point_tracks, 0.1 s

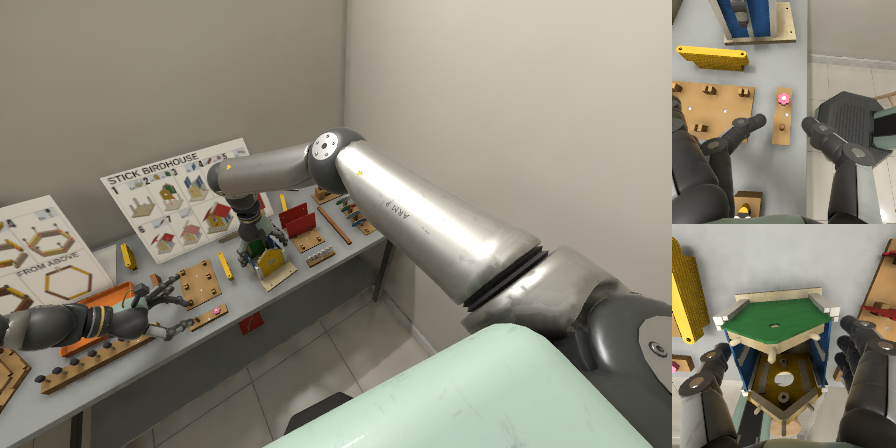R -232 83 757, 0 67 74, 73 -51 46, 119, tips 0 -69 145, 23 67 147, 0 67 146, -23 67 146. L -386 228 607, 58 19 79, 55 62 -56, 39, tips 0 29 145, 23 -102 129, 0 -27 147, -23 -101 131. Base. Camera 684, 0 -67 -74
0: (252.4, 223.8, 0.669)
1: (242.4, 261.8, 0.725)
2: (280.3, 237.5, 0.789)
3: (0.000, -0.069, 0.145)
4: (0.023, 0.067, 0.147)
5: (0.000, 0.067, 0.146)
6: (-0.023, 0.067, 0.146)
10: (123.2, 318.0, 0.512)
11: (186.0, 322.0, 0.591)
12: (181.4, 302.9, 0.623)
13: (0.000, 0.029, 0.145)
14: (0.023, -0.102, 0.129)
15: (0.000, -0.027, 0.147)
16: (-0.023, -0.101, 0.131)
base: (0.000, 0.000, 0.000)

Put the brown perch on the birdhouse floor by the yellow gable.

0: (252.3, 223.8, 0.669)
1: (242.2, 261.9, 0.725)
2: (280.4, 237.5, 0.790)
5: (0.000, 0.067, 0.147)
10: (127.2, 319.4, 0.521)
11: (188.4, 322.3, 0.600)
12: (184.1, 305.0, 0.631)
13: (0.000, 0.026, 0.145)
15: (0.000, -0.024, 0.147)
16: (-0.023, -0.103, 0.129)
